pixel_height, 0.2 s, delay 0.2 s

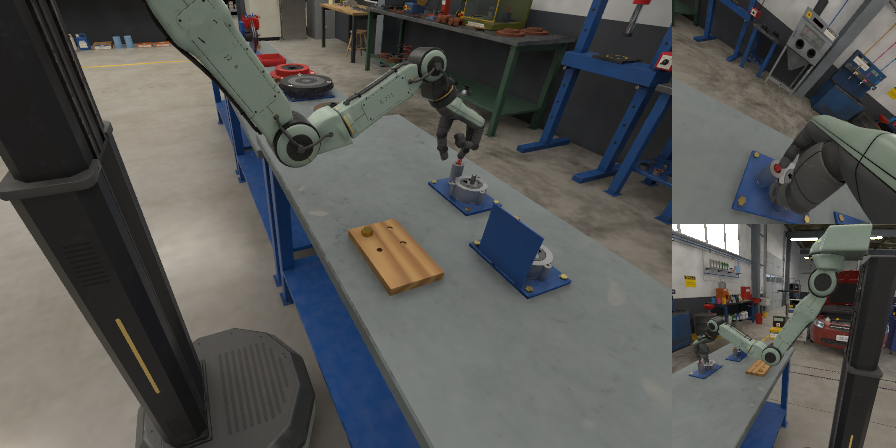R 324 408 876, 1 100 0, 99 0 14, 14, tips 19 33 149, 20 79 150, 8 52 89, -14 49 80. Base. Camera 518, 1 60 80, 100 -1 0

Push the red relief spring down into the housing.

R451158094500500501501t500500500i500500500m500500500r500500499 B500500500
